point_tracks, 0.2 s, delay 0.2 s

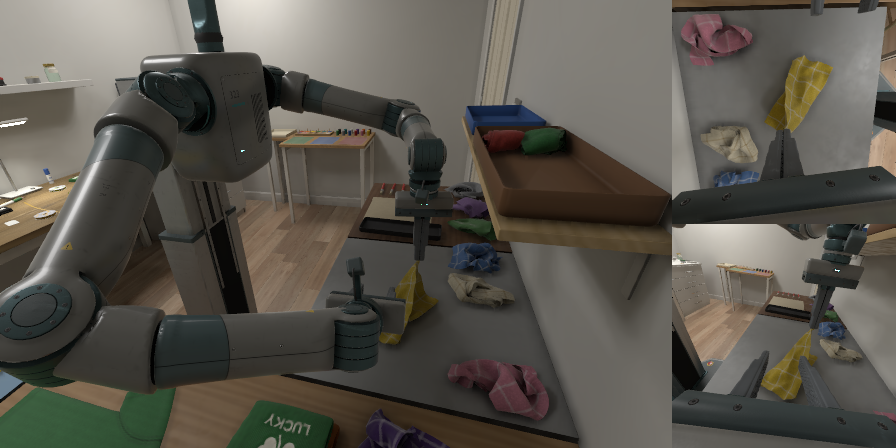R 84 143 675, 24 -2 97, 97 6 -24, 55. L 214 78 821, 6 89 46, -99 -2 16, 1. Camera 1377, -5 -89 -46
0: (366.4, 306.9, 0.558)
1: (357.3, 289.0, 0.683)
2: (392.6, 293.1, 0.666)
10: (421.4, 211.1, 0.766)
11: (414.0, 253.2, 0.823)
12: (422.5, 253.5, 0.819)

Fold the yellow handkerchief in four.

0: (365.5, 311.4, 0.557)
1: (356.9, 289.5, 0.682)
2: (392.3, 293.7, 0.664)
10: (411.1, 185.5, 0.748)
11: (404.4, 230.2, 0.805)
12: (412.6, 230.4, 0.802)
